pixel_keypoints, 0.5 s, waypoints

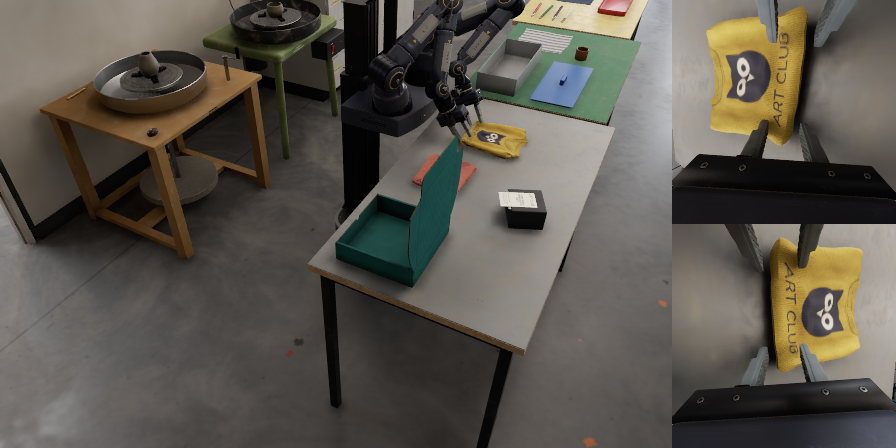R 503 -351 2216, 56 69 46, 73 -14 -67, 42. L 567 -417 2291, 38 89 23, -72 13 68, 42. Base. Camera 1221, -4 -76 -65

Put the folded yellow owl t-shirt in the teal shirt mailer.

R615318488612356497630356498 L629293488623337497641336497
